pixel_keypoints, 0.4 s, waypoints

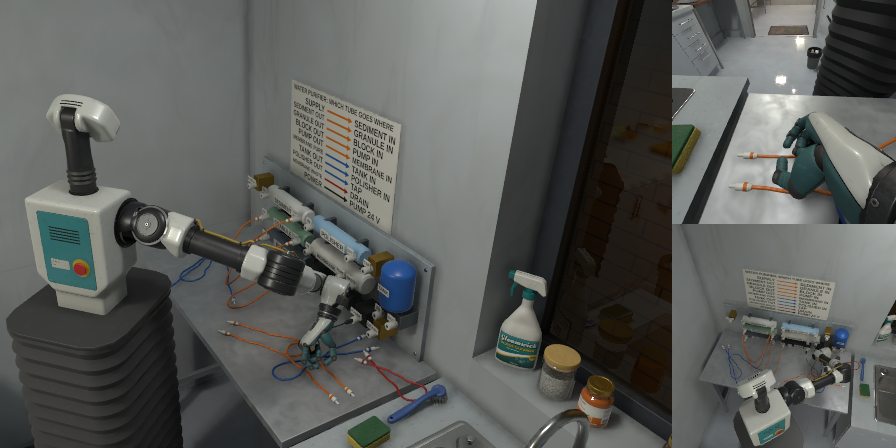R -36 400 1671, 28 96 -7, -93 25 -27, 5, tips 18 32 107, 18 62 108, 7 43 74, -10 40 66, -21 39 60. Base. Camera 1970, 5 -90 -44

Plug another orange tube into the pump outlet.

R481659485491720495483724493t500500500i500500500m500500500r500500500l500500500
